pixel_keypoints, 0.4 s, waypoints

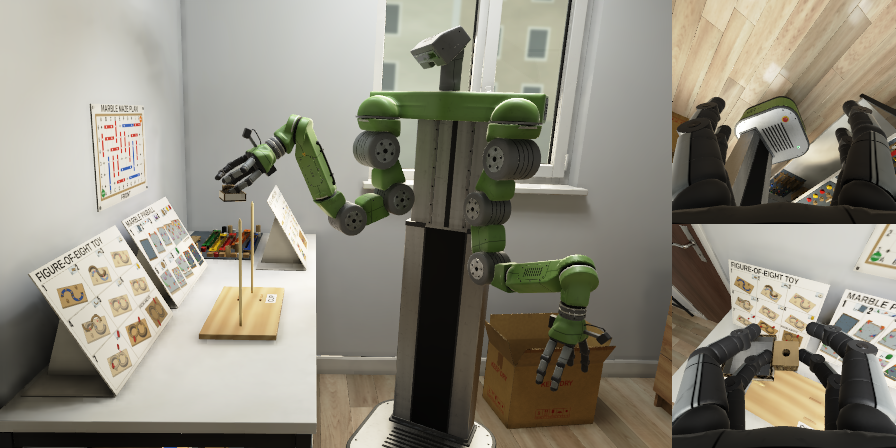R -292 -109 1324, -75 61 -25, -46 -21 86, 50, tips 18 -33 146, 18 33 147, -18 23 149, -18 -22 149. L 554 363 1203, -4 97 22, -78 11 -61, 126, tips 18 74 147, 18 -74 147, -18 -74 147, -18 74 147. Base. Camera 1350, 4 -97 -22

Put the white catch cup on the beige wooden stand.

R433406559399443574399436581t500500500i500500500m500488497r500512497 L731652500 B500500500
